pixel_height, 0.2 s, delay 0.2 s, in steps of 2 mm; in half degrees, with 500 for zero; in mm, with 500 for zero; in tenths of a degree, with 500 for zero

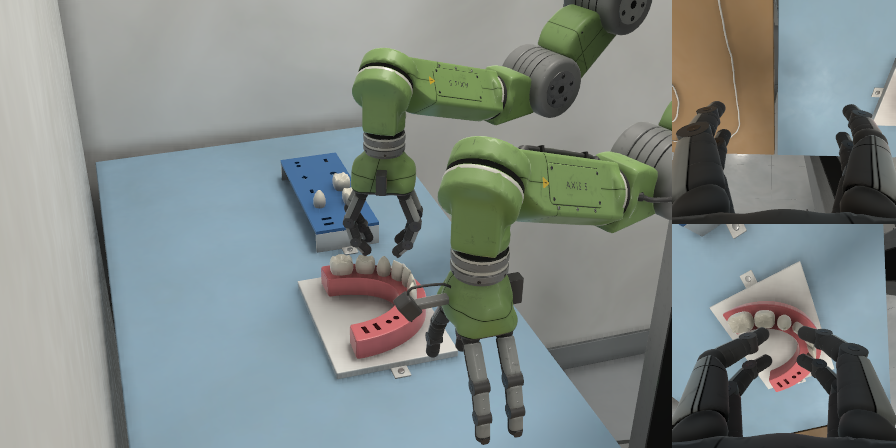R 54 744 1215, -1 100 -2, 99 1 -13, 31, tips 18 -24 146, 18 24 147, -18 23 147, -18 -23 147. L 136 689 820, 0 100 0, -27 0 96, 126, tips 18 74 147, 18 -74 147, -18 -74 147, -18 74 147. Base. Camera 1677, -1 51 86, 100 2 0

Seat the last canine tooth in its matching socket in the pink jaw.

R353210466501482500499t500500500i500501500m500500500r500500499 L471383494 B500500500
